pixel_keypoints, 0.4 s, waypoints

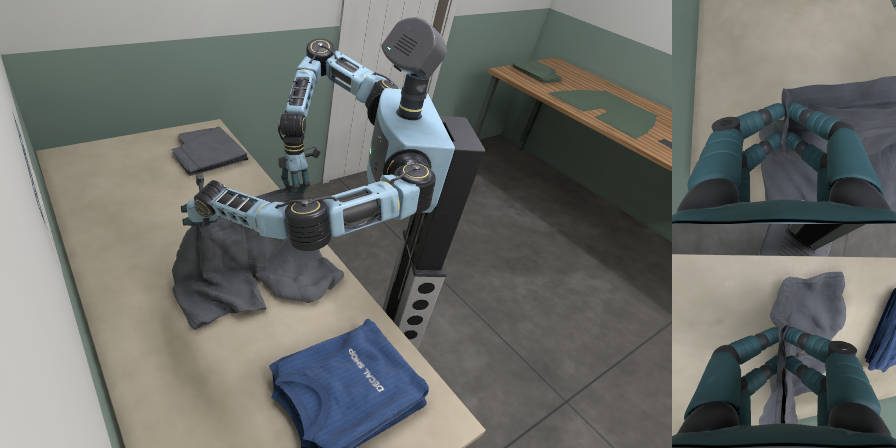R -131 -109 1520, -1 86 50, 54 43 -72, 0, tips 18 -9 128, 19 7 127, -19 7 128, -19 -8 128. L -404 -21 1364, -43 20 88, 88 -10 46, 0, tips 19 9 128, 19 -6 127, -19 -8 128, -19 7 128. Base. Camera 1148, 12 -76 -64

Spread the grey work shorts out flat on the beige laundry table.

R464407484464457485467460485t500525484i500466472m500464470r500537470 L374486480370500482362500482t500475484i500533474m500535472r500464471 B515473500
